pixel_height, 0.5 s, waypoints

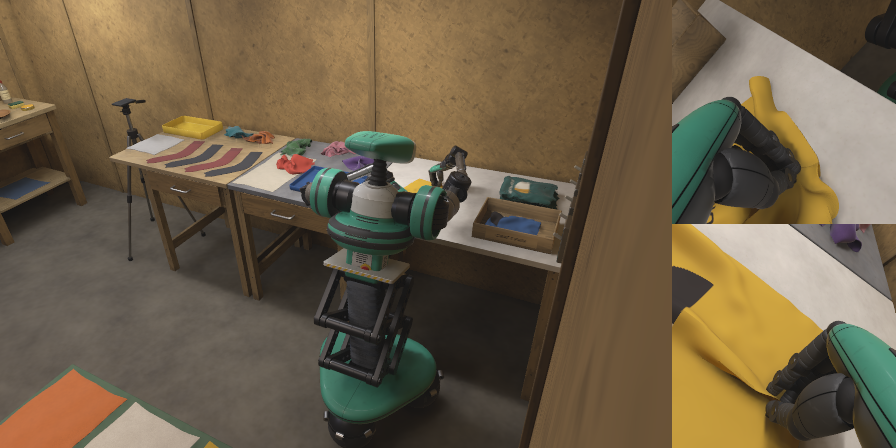R 427 1149 2150, 1 100 -1, -73 1 68, 0, tips 14 34 125, 21 51 126, 4 47 126, -12 50 122, -28 49 109. L 214 1149 1923, 1 100 -1, -73 2 69, 0, tips 13 -44 123, 20 -50 125, 5 -49 125, -12 -47 122, -28 -48 109. Base. Camera 1164, -3 53 85, 100 5 0

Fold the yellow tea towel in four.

R435186010500500500500t505536484i498482492m501493495r500497500l500501500 L396211011500500500500t506473486i499518492m501506497r500499500l500499500 B500500500
